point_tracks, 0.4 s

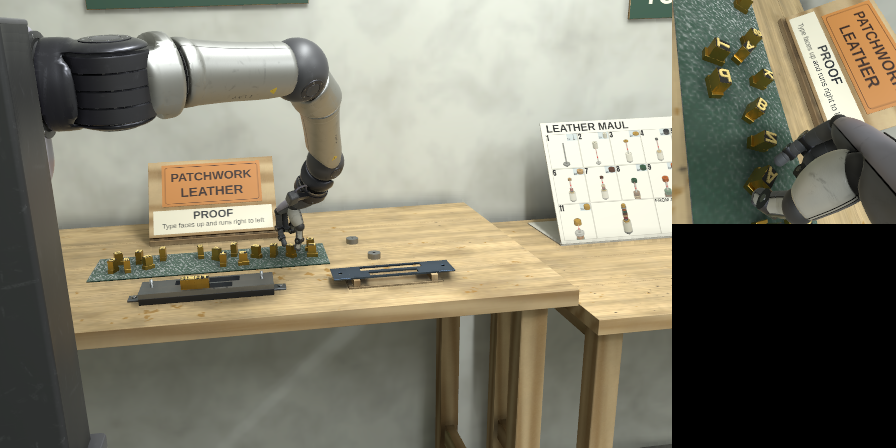R -91 38 1340, 3 96 29, -70 -18 69, 16, tips 13 20 105, 13 60 106, 5 36 62, -8 34 55. Base. Camera 435, -3 -96 -28
0: (286.5, 183.8, 1.306)
1: (295.7, 243.9, 1.328)
2: (284.0, 240.3, 1.352)
3: (0.013, 0.020, 0.105)
4: (0.013, 0.060, 0.106)
5: (0.005, 0.036, 0.062)
6: (-0.008, 0.034, 0.055)
base: (0.000, 0.000, 0.000)

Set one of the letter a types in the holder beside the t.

0: (286.6, 184.6, 1.306)
1: (294.5, 244.3, 1.331)
2: (285.4, 241.5, 1.350)
3: (0.013, 0.025, 0.105)
4: (0.013, 0.053, 0.106)
